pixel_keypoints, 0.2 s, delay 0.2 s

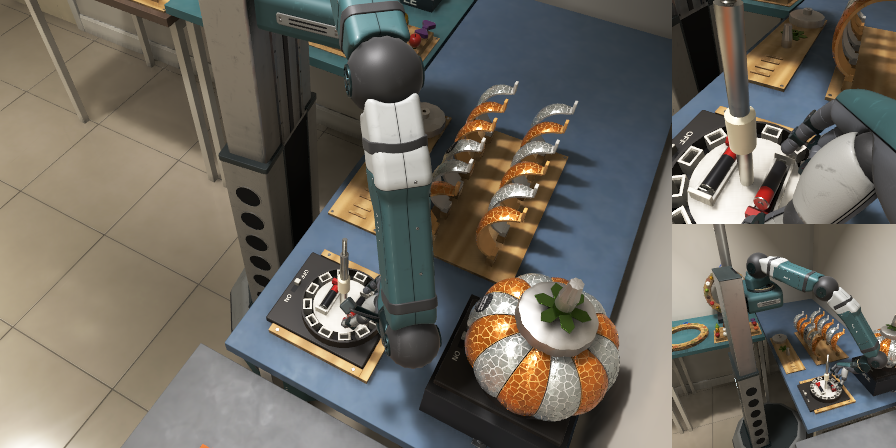R 40 144 1044, -53 32 78, 48 -65 59, 43, tips 15 7 124, 15 86 125, 6 44 74. Base. Camera 978, 0 -61 -79

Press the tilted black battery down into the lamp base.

R544562492505644466520613479t500500500i500501500m500500500
